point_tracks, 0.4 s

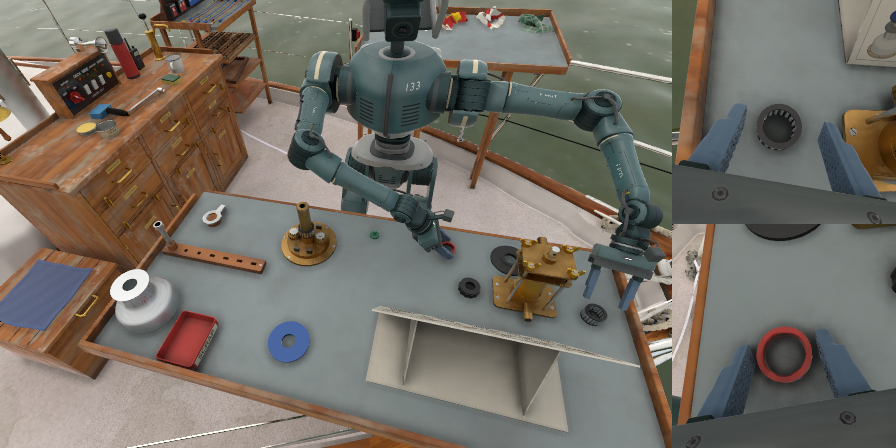R 326 67 1011, 70 52 49, -8 74 -66, 54. L 640 178 819, -24 95 17, -90 -29 32, 63. Base. Camera 1724, -5 -66 -75
0: (422.6, 224.8, 0.952)
1: (444.5, 236.1, 1.036)
2: (447.8, 256.0, 0.987)
10: (624.1, 250.3, 0.798)
11: (584.7, 291.7, 0.832)
12: (625.1, 304.3, 0.805)
base: (0.000, 0.000, 0.000)

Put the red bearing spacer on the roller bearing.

0: (422.5, 224.0, 0.951)
1: (444.9, 237.9, 1.028)
2: (447.3, 252.8, 0.991)
